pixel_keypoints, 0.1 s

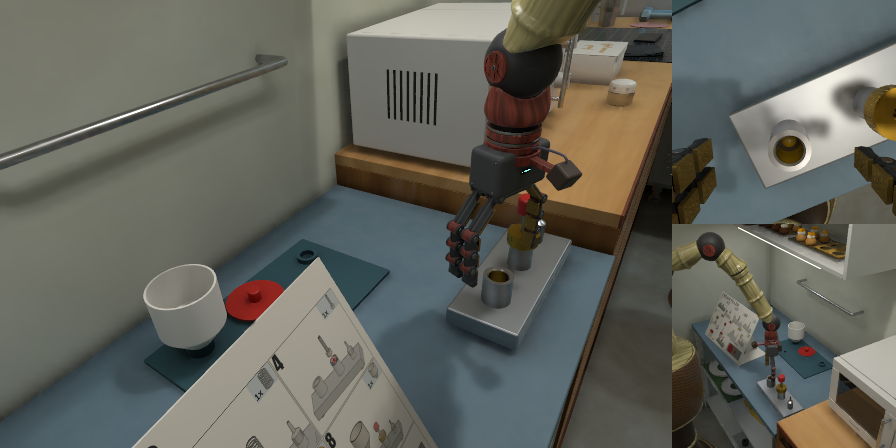R 233 50 662, 8 85 53, 85 -33 41, 120. Base. Camera 524, -8 -85 -53

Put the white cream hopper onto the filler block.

R640430487596570487666517490 B500500500
